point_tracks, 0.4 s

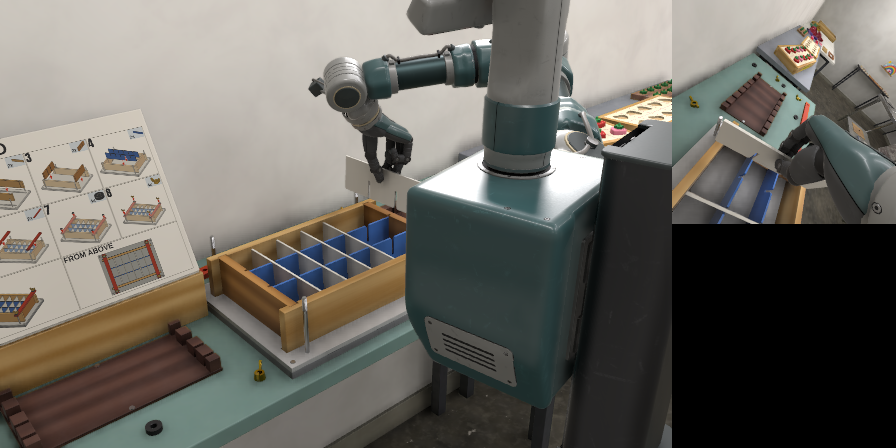R 90 -94 1311, 2 90 43, 78 -28 56, 0, tips 14 40 124, 19 53 124, 4 55 125, -10 40 66, -21 39 59. Base. Camera 660, -3 -90 -43
0: (382.7, 112.9, 1.259)
1: (377.9, 175.1, 1.305)
2: (385.6, 172.5, 1.316)
3: (0.014, 0.040, 0.124)
4: (0.019, 0.053, 0.124)
5: (0.004, 0.055, 0.125)
6: (-0.010, 0.040, 0.066)
7: (-0.021, 0.039, 0.059)
base: (0.000, 0.000, 0.000)

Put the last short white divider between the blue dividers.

0: (379.9, 131.0, 1.247)
1: (375.2, 193.3, 1.293)
2: (383.0, 190.6, 1.304)
3: (0.016, 0.054, 0.118)
4: (0.020, 0.042, 0.119)
5: (0.004, 0.052, 0.124)
7: (-0.021, 0.039, 0.060)
